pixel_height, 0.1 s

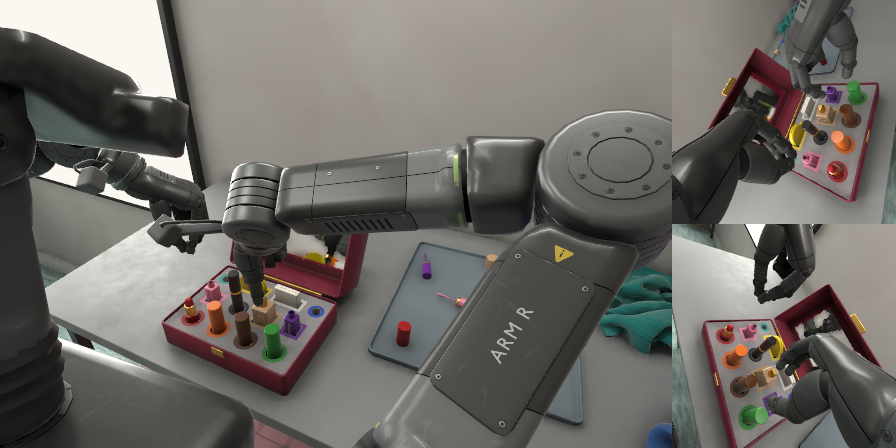R -120 402 468, 0 100 1, -27 -1 96, 36, tips 15 21 125, 24 71 125, 6 72 125, -10 41 61, -22 40 55. L -243 383 548, -1 100 0, -93 -1 -37, 0, tips 15 -42 124, 23 -50 125, 6 -50 125, -10 -41 61, -22 -40 55. Base. Camera 559, 0 53 85, 100 0 0

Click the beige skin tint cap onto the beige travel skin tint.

R291273169499512500501t501500500i499501500m500500500r500500502l500500502 L206263160500515499501t500496499i500502500m500502499r500500499l501500500 B500500500
